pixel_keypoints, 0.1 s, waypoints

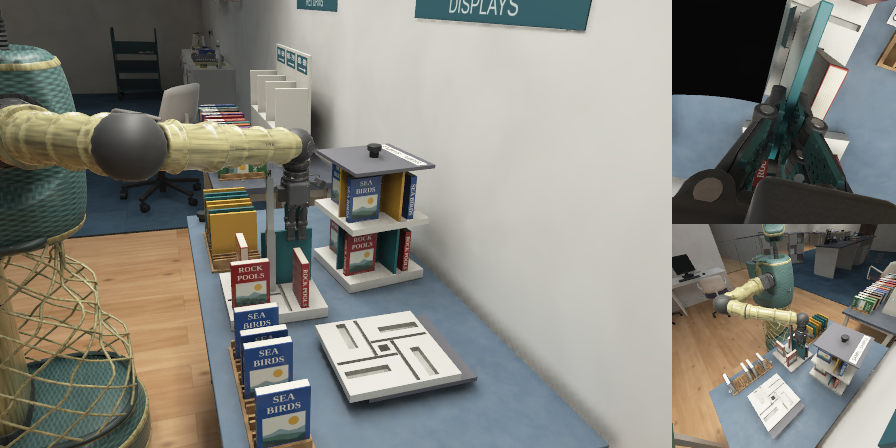R -105 22 1338, -4 92 39, -31 -39 87, 8. Base. Camera 725, 4 -92 -39

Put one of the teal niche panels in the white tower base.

R458452501459520504458515499 B500500500
